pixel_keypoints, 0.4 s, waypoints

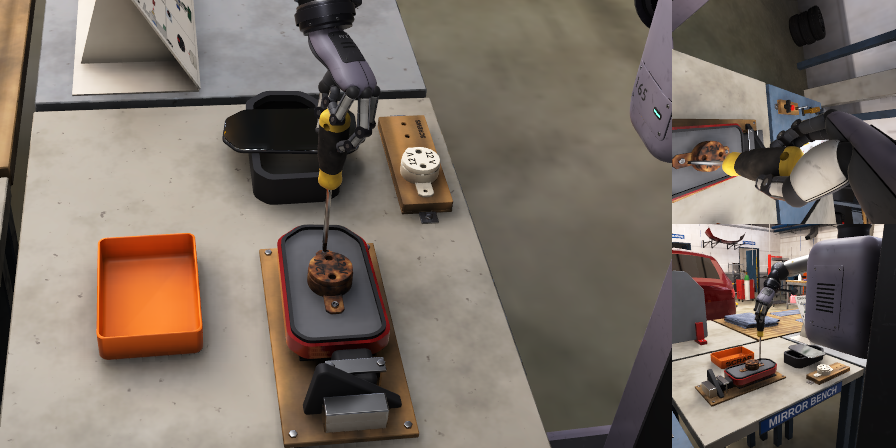R 1 -100 1204, -28 84 46, 68 51 -53, 26, tips 13 18 104, 20 56 105, 5 57 105, -8 36 46. Base. Camera 969, 6 -74 -67

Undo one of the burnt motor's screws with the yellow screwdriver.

R524228507488369502510385512t503527491i498486496m499489496r500500500 B499500500
